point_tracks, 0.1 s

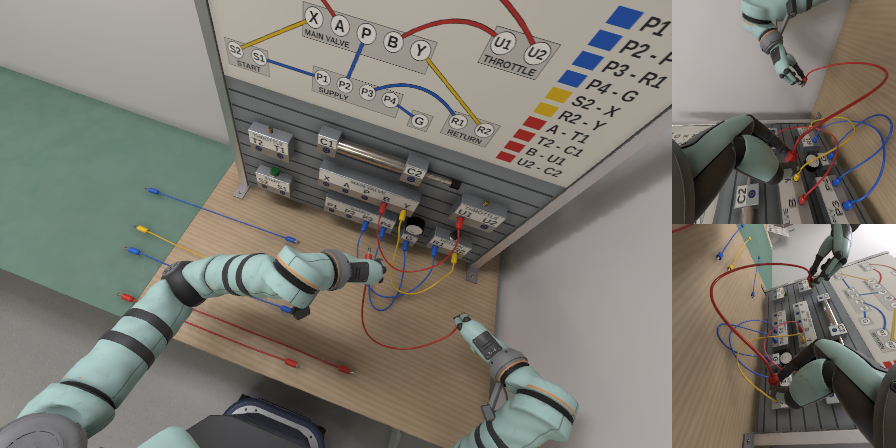R 266 211 660, 10 0 99, -60 -80 7, 2, tips 13 29 104, 13 49 105, 6 38 53. L 62 76 609, 15 -13 98, -98 -12 14, 2, tips 13 -29 104, 13 -50 105, 6 -38 53. Base. Camera 809, 11 -49 -86
0: (482.0, 344.7, 0.541)
1: (464.6, 327.2, 0.660)
2: (458.1, 318.7, 0.661)
3: (0.013, 0.029, 0.104)
4: (0.013, 0.049, 0.105)
5: (0.006, 0.038, 0.053)
10: (363.2, 281.5, 0.491)
11: (361.4, 261.1, 0.610)
12: (372.7, 262.7, 0.607)
13: (0.013, -0.029, 0.104)
14: (0.013, -0.050, 0.105)
15: (0.006, -0.038, 0.053)
base: (0.000, 0.000, 0.000)

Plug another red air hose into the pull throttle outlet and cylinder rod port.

0: (462.2, 351.3, 0.580)
1: (453.0, 338.4, 0.695)
2: (447.8, 330.3, 0.699)
3: (0.014, 0.042, 0.099)
4: (0.015, 0.037, 0.100)
5: (0.005, 0.038, 0.054)
10: (355.8, 288.0, 0.519)
11: (352.3, 267.6, 0.638)
12: (362.1, 268.7, 0.637)
13: (0.014, -0.042, 0.099)
14: (0.015, -0.037, 0.101)
15: (0.005, -0.038, 0.053)
